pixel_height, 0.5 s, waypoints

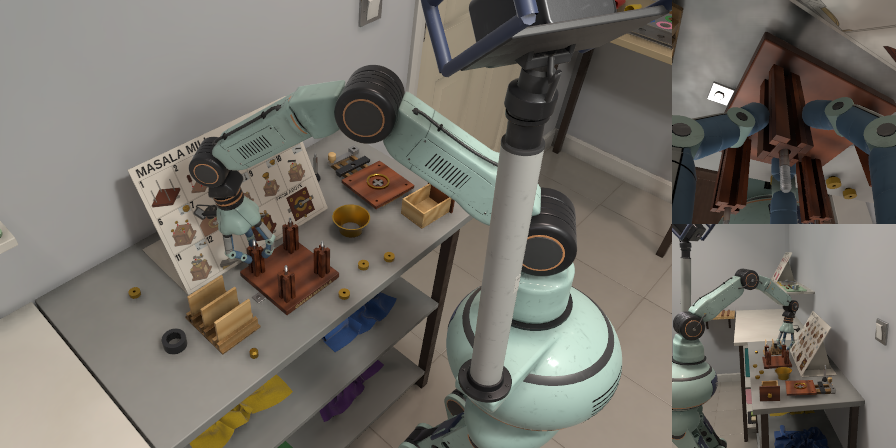R -162 970 941, 25 97 -2, 69 -17 70, 28, tips 0 -20 146, 20 11 147, -21 12 147. Base. Camera 1049, 1 68 73, 100 -2 0

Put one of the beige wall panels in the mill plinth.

R254251078500500500516t500490500i506504500m495504500
